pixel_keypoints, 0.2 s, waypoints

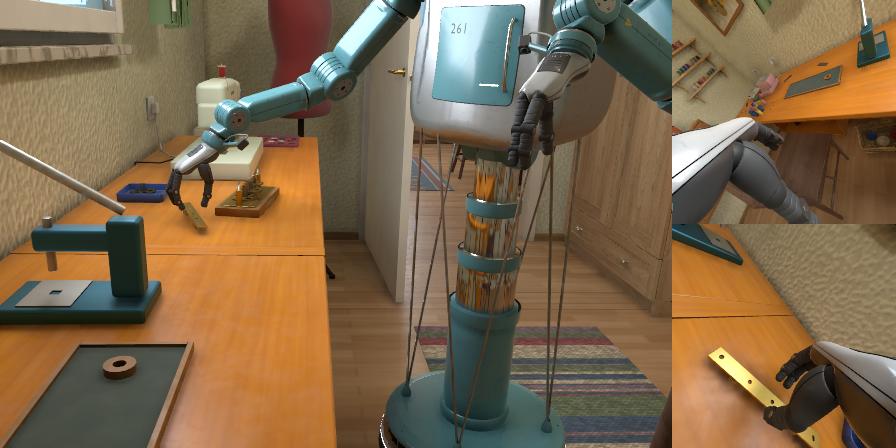R -333 -48 1408, -2 96 29, -92 9 -38, 37, tips 15 21 124, 24 73 126, 7 73 125. L 276 -100 844, -2 96 29, 60 -22 77, 96, tips 15 12 123, 21 -106 124, 4 -106 125. Base. Camera 413, 2 -96 -29

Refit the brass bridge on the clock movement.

R355400503368473502347476504t501506500i500497500m500498500 L706260500 B500500500
